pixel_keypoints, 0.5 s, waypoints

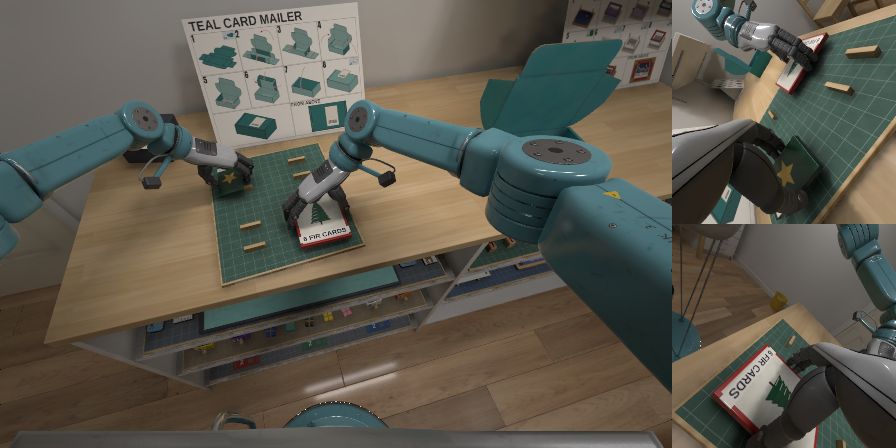R -34 -17 633, 0 58 81, -95 26 -18, 96, tips 18 -10 123, 21 113 120, 3 106 123. L -251 -104 694, -6 36 93, -97 20 -14, 54, tips 15 -13 124, 21 -82 125, 4 -82 125. Base. Head 0 54. Camera 539, 0 -58 -81

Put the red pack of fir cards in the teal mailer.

R480417470507469474458489475t499511503i500500500m500490501 L374376470378427476404421474t500490499i500506500m500504499
